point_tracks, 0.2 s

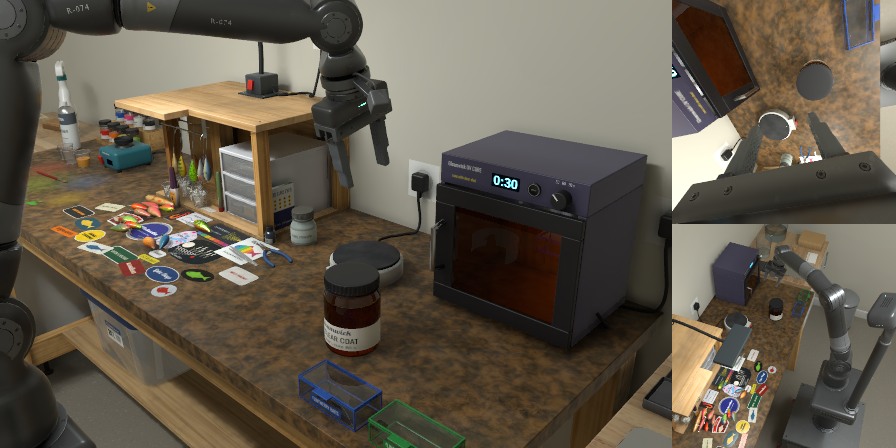R 43 -84 976, 21 83 52, -73 48 -48, 66. Camera 1462, -2 -92 -38
0: (347.8, 92.3, 0.914)
1: (383.2, 154.6, 0.997)
2: (342.6, 179.7, 0.956)

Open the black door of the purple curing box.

0: (352.0, 99.0, 0.917)
1: (382.3, 158.1, 1.007)
2: (354.9, 185.9, 0.956)
